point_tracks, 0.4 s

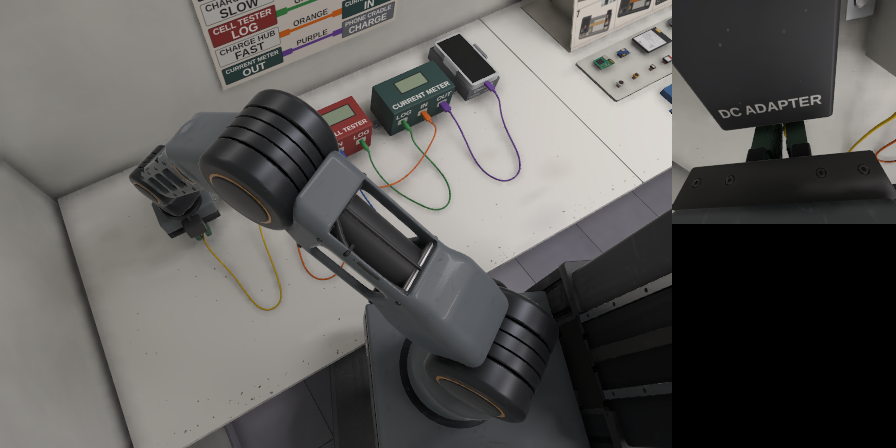R -262 7 824, 2 43 90, 88 -44 19, 8. Base. Camera 793, -1 -43 -90
0: (177.2, 196.4, 0.715)
1: (192.2, 230.0, 0.821)
2: (206.0, 223.5, 0.826)
base: (0.000, 0.000, 0.000)

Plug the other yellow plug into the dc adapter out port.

0: (175.3, 192.2, 0.719)
1: (192.1, 224.9, 0.825)
2: (201.8, 220.4, 0.829)
